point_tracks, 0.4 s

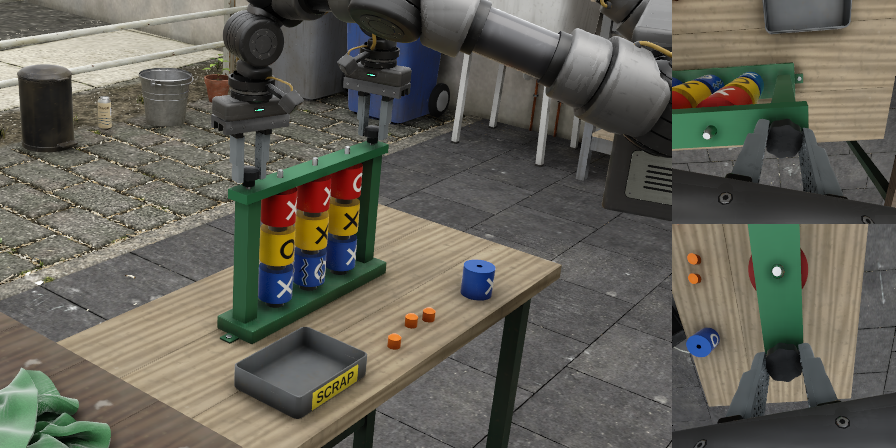R 67 -169 1721, -6 92 38, -87 -24 43, 29. L -135 -80 1476, -6 92 39, -82 17 -55, 29. Base. Camera 783, 6 -92 -38
0: (377.5, 64.0, 1.675)
1: (384.4, 132.2, 1.711)
2: (360.1, 126.8, 1.732)
10: (250.4, 95.9, 1.430)
11: (234.2, 173.5, 1.462)
12: (261.7, 168.9, 1.490)
base: (0.000, 0.000, 0.000)

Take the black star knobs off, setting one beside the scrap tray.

0: (377.5, 63.5, 1.674)
1: (382.1, 128.6, 1.726)
2: (362.4, 129.4, 1.714)
10: (250.3, 94.0, 1.430)
11: (241.9, 172.8, 1.460)
12: (254.3, 166.0, 1.492)
